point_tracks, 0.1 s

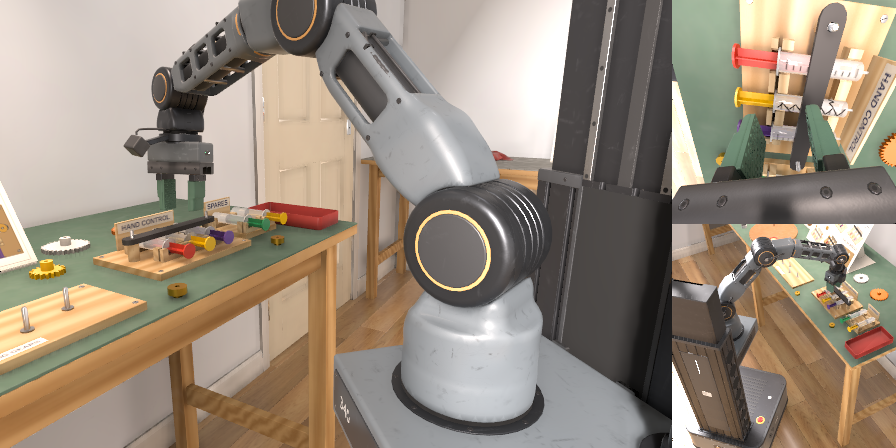R -266 -36 803, -3 99 13, -98 -5 18, 41. Base. Camera 259, 1 -97 -24
0: (179.7, 131.3, 0.787)
1: (197.3, 202.7, 0.798)
2: (164.6, 201.1, 0.809)
base: (0.000, 0.000, 0.000)

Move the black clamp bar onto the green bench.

0: (155.8, 132.1, 0.769)
1: (168.0, 206.1, 0.771)
2: (140.8, 202.6, 0.796)
